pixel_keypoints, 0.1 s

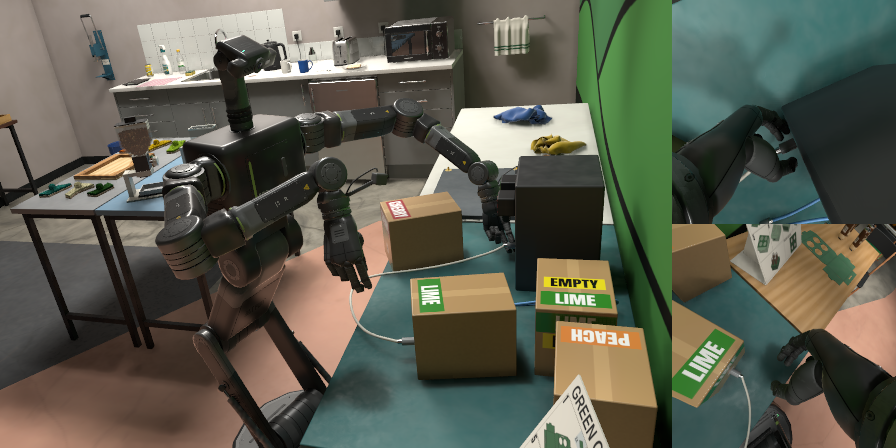R 57 107 1199, 32 70 63, -1 67 -74, 32, tips 15 23 124, 24 71 125, 7 70 125, -10 40 66, -21 39 59. L 500 56 1655, 13 78 -61, -29 -56 -78, 36, tips 15 -22 124, 24 -76 125, 7 -72 125, -10 -41 60, -22 -41 55. Base. Camera 857, -13 -90 -42

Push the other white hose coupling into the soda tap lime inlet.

R509516500526563498527588502t500500500i500500500m500500500r500500500l500500500 L660480500672519498673537502t500501500i500501500m500499500r500502504l501501503 B500500500
